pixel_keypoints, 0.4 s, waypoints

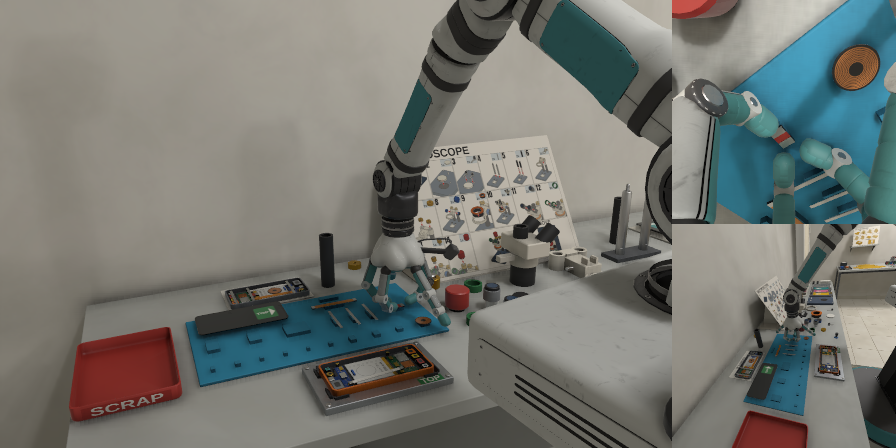R 120 157 1082, 4 95 30, -94 14 -30, 26, tips 0 -21 133, 112 -37 129, 12 17 133, -12 17 133, -113 -37 129. Base. Camera 501, -4 -95 -31

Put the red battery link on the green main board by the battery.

R561534500573619502548625500t500500500i500500500m500500500r500500500l500500500
